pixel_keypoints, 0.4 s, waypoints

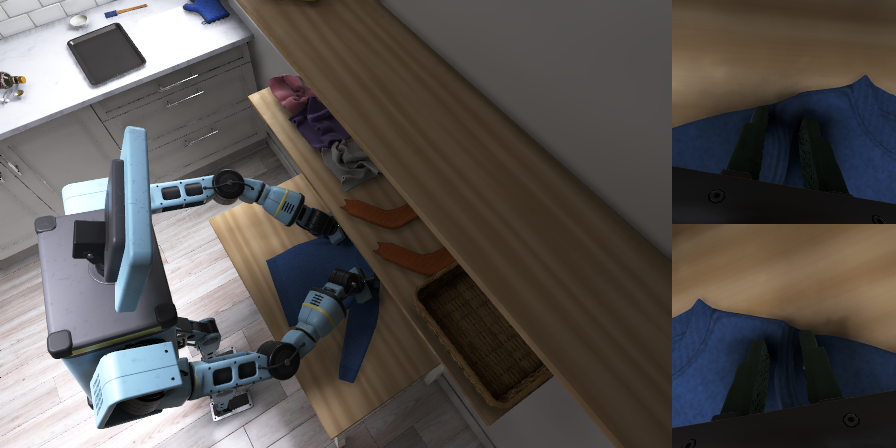R 128 225 1507, 52 23 82, 38 80 -46, 26. L 44 39 1616, 52 24 82, 37 81 -47, 26. Base. Camera 2236, -1 -50 -87

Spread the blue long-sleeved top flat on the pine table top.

R519587503533586501537599505 L495505500513522502509511498 B500500500
